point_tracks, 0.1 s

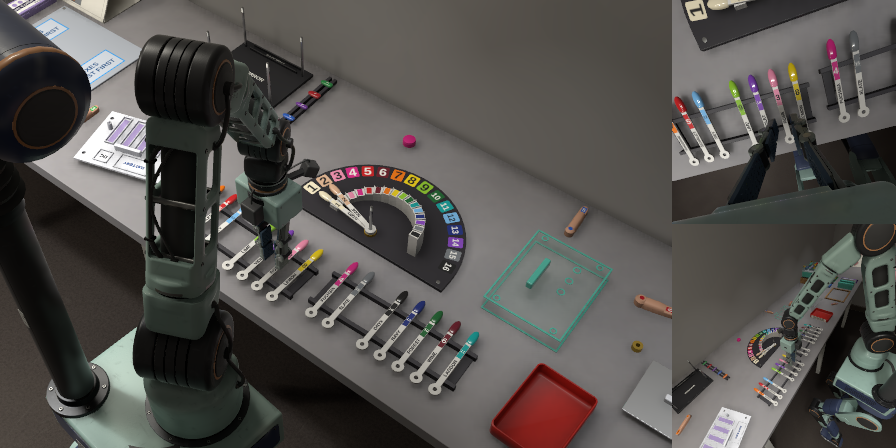R -109 51 1506, 0 65 76, 77 49 -41, 23. Base. Camera 1238, 0 -65 -76
0: (269.2, 206.8, 1.415)
1: (264.0, 245.9, 1.515)
2: (282.1, 258.1, 1.497)
base: (0.000, 0.000, 0.000)

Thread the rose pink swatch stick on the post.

0: (269.4, 209.0, 1.419)
1: (264.1, 247.8, 1.519)
2: (282.2, 260.0, 1.501)
